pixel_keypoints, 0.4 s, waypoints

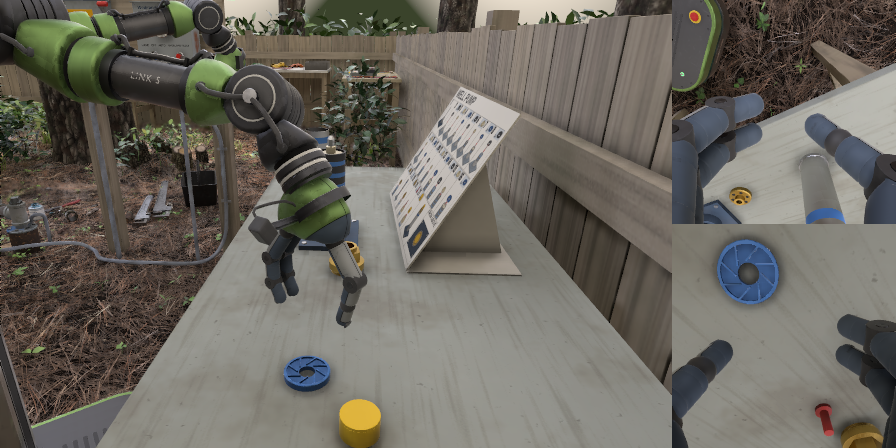R -27 92 563, -2 93 38, -79 -25 56, 73, tips 0 -46 145, 12 45 147, -12 45 147. L -266 -295 1202, -1 93 37, 57 -30 76, 29, tips 0 24 145, 12 -23 147, -12 -23 146. Base. Camera 365, 1 -93 -37

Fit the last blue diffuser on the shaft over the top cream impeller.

R467534427499701429440657431t500500500i500500500m500500500 L393255500405327502389330497t500501500i500499500m500499500 B500500500
